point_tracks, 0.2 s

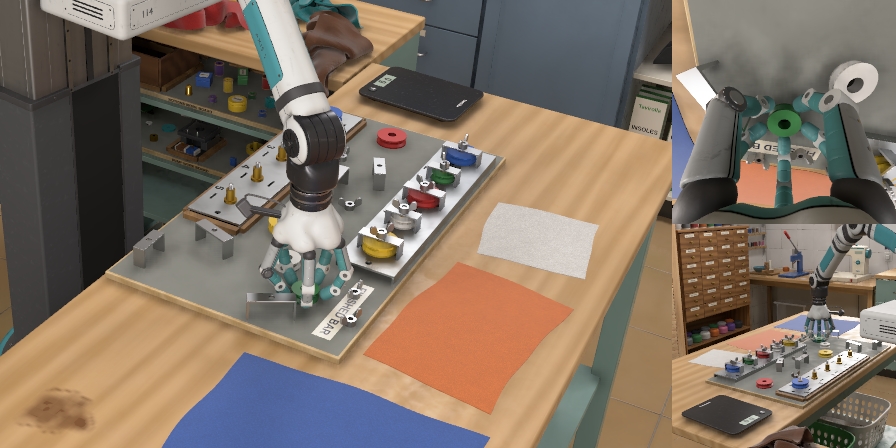R -46 94 1670, -7 85 53, 93 -14 34, 46, tips 0 -31 145, 29 -10 145, 18 25 145, -18 25 145, -30 -10 145. Camera 997, 7 -85 -53
0: (308.4, 217.9, 1.607)
1: (283.2, 289.8, 1.659)
2: (324.8, 282.7, 1.681)
3: (0.000, -0.031, 0.145)
4: (0.029, -0.010, 0.145)
5: (0.018, 0.025, 0.145)
6: (-0.018, 0.025, 0.145)
7: (-0.030, -0.010, 0.145)

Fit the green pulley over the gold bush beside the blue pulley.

0: (308.1, 218.8, 1.608)
1: (281.6, 290.8, 1.660)
2: (325.7, 283.2, 1.684)
3: (0.000, -0.033, 0.146)
4: (0.031, -0.010, 0.146)
5: (0.020, 0.027, 0.146)
6: (-0.020, 0.027, 0.146)
7: (-0.032, -0.011, 0.146)
